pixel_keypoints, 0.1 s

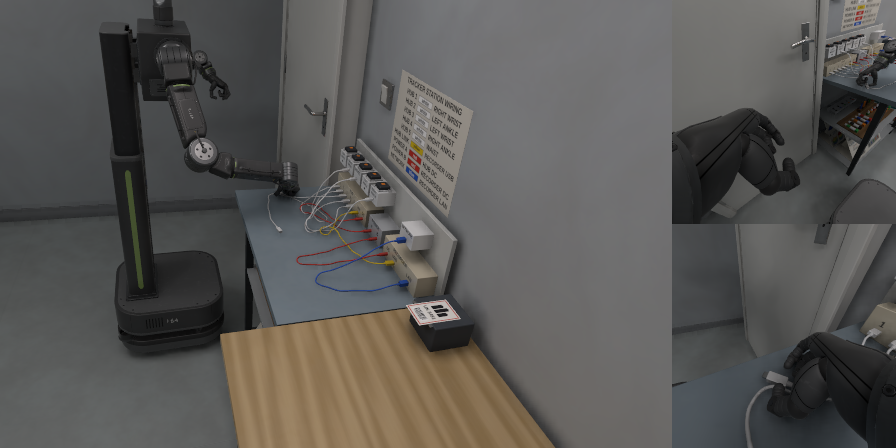R -209 -116 1864, -52 56 65, 54 -37 75, 13, tips 14 21 91, 14 57 92, 6 37 62, -8 34 55, -18 33 50. L -517 -549 2193, -5 100 -4, -99 -6 -10, 11, tips 14 -23 90, 14 -56 91, 5 -36 62, -9 -34 56, -18 -33 50. Base. Camera 843, 10 -86 -49

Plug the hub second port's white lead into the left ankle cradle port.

R460423502441455500449450505t500500500i500499500m500500500r500500500l500500500 L385275500382314500385315500t500500500i500500500m500500500r500500500l501500500
